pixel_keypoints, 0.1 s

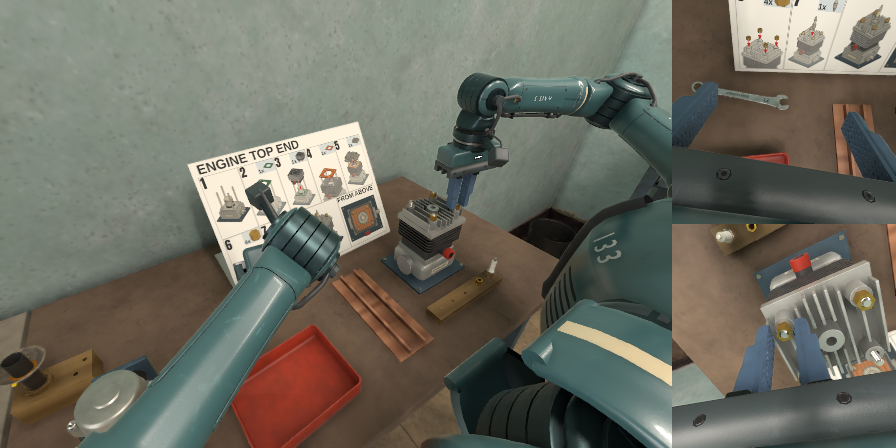R 251 -47 641, 3 81 58, -92 24 -29, 19. L -86 63 502, -25 20 95, 92 -25 30, 110. Base. Camera 525, -2 -81 -58

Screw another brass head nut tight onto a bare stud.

R632382502623459511616471491 L455545500 B500500500
